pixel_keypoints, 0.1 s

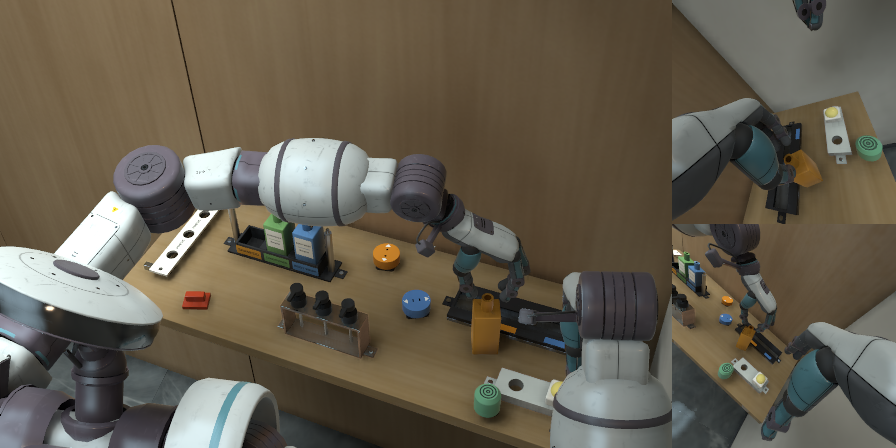R 344 174 1271, 7 72 69, 20 -69 70, 119, tips 21 -14 152, 30 130 154, 6 130 155. L 263 111 1529, 8 73 68, -100 7 4, 35, tips 21 -30 153, 34 -86 155, 9 -86 154. Camera 1301, -7 -73 -68

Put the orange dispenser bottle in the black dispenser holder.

R747595500t500500500i500500500 L652533509632607509667604509t500500500i500499500m500500500
